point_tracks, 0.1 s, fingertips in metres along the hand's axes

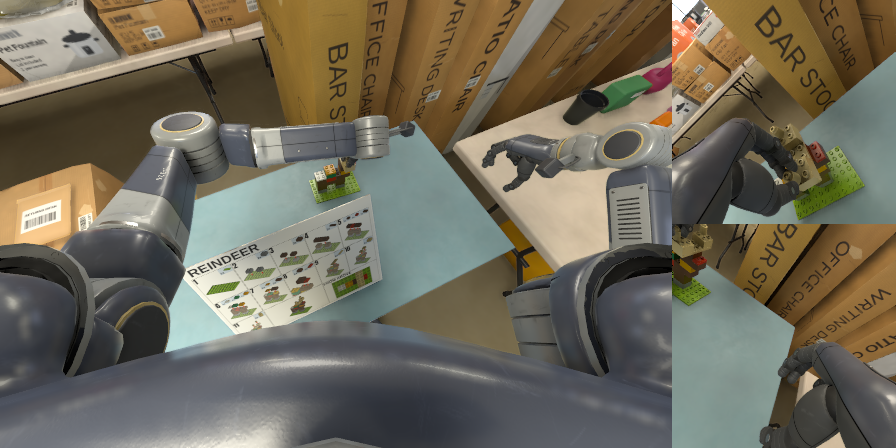R 398 -122 590, 0 41 91, -34 -86 38, 61, tips 15 8 124, 24 85 126, 6 84 125, -10 40 66, -21 39 59. L 32 -180 670, -3 38 92, 34 87 -35, 8, tips 15 -33 125, 23 -55 126, 7 -56 126, -10 -43 56, -22 -42 51. Base. Head 0 66. Camera 1509, 0 -41 -91
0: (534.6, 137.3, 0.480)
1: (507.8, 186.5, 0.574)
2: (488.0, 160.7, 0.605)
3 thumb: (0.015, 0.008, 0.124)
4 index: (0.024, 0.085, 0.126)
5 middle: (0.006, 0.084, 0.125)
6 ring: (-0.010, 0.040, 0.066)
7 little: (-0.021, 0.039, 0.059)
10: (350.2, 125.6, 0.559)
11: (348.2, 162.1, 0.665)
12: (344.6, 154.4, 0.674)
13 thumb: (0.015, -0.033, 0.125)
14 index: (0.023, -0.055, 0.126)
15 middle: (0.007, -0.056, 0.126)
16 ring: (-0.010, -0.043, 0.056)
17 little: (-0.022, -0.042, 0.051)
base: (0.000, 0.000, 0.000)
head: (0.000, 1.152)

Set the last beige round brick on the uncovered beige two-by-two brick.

0: (534.4, 137.2, 0.481)
1: (507.7, 186.4, 0.575)
2: (487.9, 160.6, 0.606)
3 thumb: (0.015, 0.009, 0.124)
7 little: (-0.021, 0.039, 0.060)
10: (350.2, 126.5, 0.562)
11: (347.7, 161.6, 0.669)
12: (345.1, 156.0, 0.676)
13 thumb: (0.017, -0.045, 0.121)
14 index: (0.022, -0.047, 0.123)
15 middle: (0.007, -0.051, 0.124)
17 little: (-0.021, -0.041, 0.051)
